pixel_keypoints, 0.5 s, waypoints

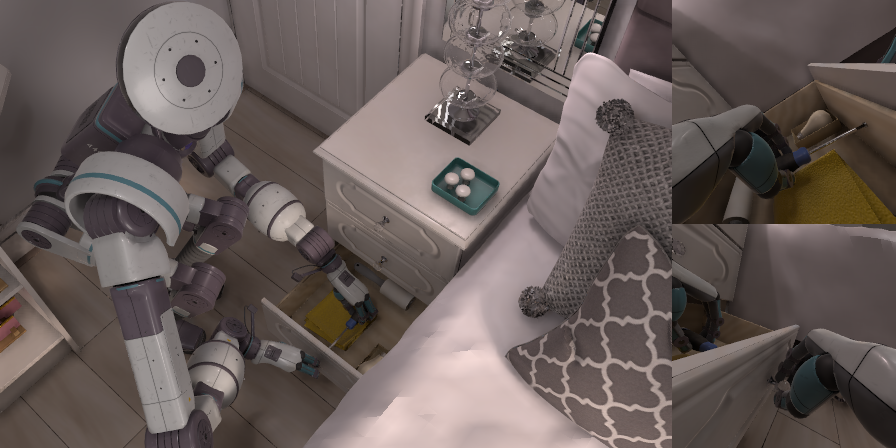R -77 399 1954, 52 44 73, 75 16 -64, 15, tips 22 40 153, 34 74 155, 8 77 154. L 65 263 2036, 22 68 69, -75 -34 57, 25, tips 21 -34 153, 33 -78 155, 9 -80 154. Base. Camera 2018, -3 -57 -82

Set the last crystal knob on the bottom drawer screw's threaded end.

R456701489469709496475713503t500514496i499493498m500493497 L512595500516630498525636502t505461485i498516495m499517493 B500500500
